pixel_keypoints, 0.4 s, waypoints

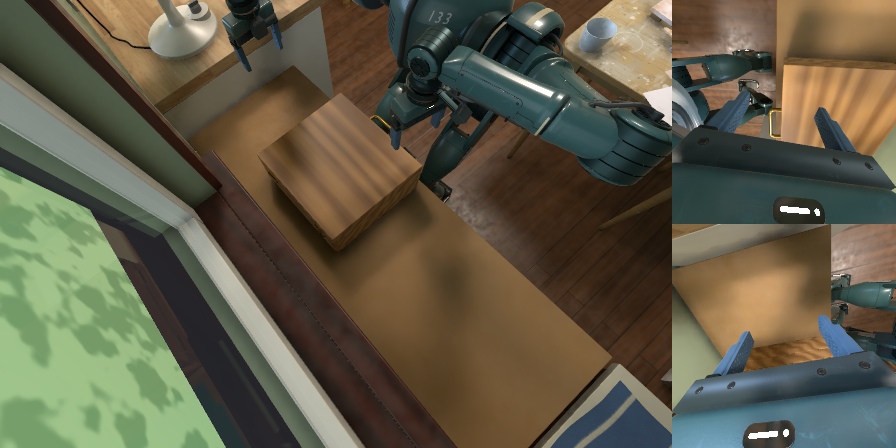R -185 -429 838, 10 34 94, 76 -64 15, 91. L 173 -199 718, 10 34 93, -87 49 -8, 92. Base. Camera 829, -10 -34 -93

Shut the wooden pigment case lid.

R410180500406268498447225501 L608347435567419448625385441 B500500500
